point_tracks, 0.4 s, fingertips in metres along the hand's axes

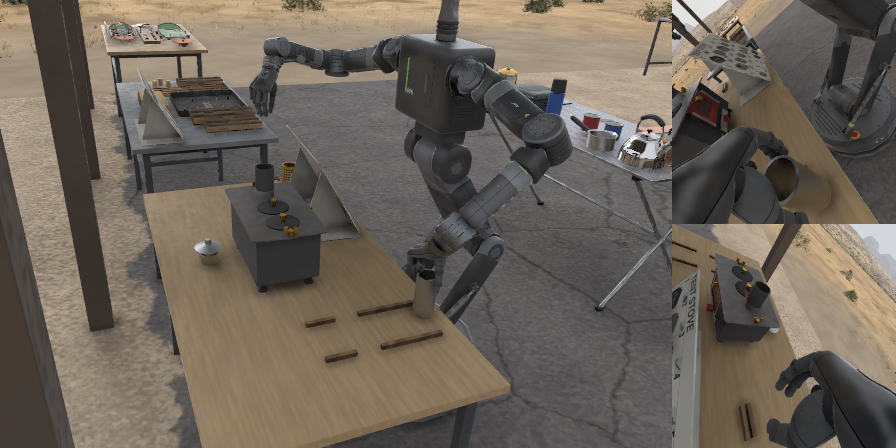R -236 -387 1928, -5 89 46, -37 41 -84, 34, tips 15 22 124, 24 71 125, 6 72 125, -10 40 66, -21 39 60. L 235 143 1447, -4 89 45, 38 43 -82, 72, tips 15 -4 125, 23 -90 126, 6 -90 125, -10 -41 66, -22 -39 60. Base. Camera 883, 4 -89 -45
0: (265.8, 74.8, 1.873)
1: (269.8, 108.2, 1.950)
2: (262.4, 112.0, 1.905)
3 thumb: (0.015, 0.022, 0.124)
4 index: (0.024, 0.071, 0.125)
5 middle: (0.006, 0.072, 0.125)
6 ring: (-0.010, 0.040, 0.066)
7 little: (-0.021, 0.039, 0.060)
10: (431.6, 237.8, 1.392)
11: (435.7, 288.1, 1.409)
12: (417.3, 269.8, 1.484)
13 thumb: (0.015, -0.004, 0.125)
14 index: (0.023, -0.090, 0.126)
15 middle: (0.006, -0.090, 0.125)
16 ring: (-0.010, -0.041, 0.066)
17 little: (-0.022, -0.039, 0.060)
base: (0.000, 0.000, 0.000)

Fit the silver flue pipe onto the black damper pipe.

0: (265.8, 74.8, 1.873)
1: (269.9, 108.2, 1.950)
2: (262.5, 112.0, 1.905)
3 thumb: (0.015, 0.023, 0.124)
10: (431.7, 237.7, 1.392)
11: (434.4, 286.7, 1.414)
12: (418.5, 270.9, 1.479)
13 thumb: (0.015, -0.009, 0.125)
14 index: (0.023, -0.086, 0.126)
15 middle: (0.006, -0.081, 0.125)
16 ring: (-0.010, -0.041, 0.065)
17 little: (-0.021, -0.039, 0.060)
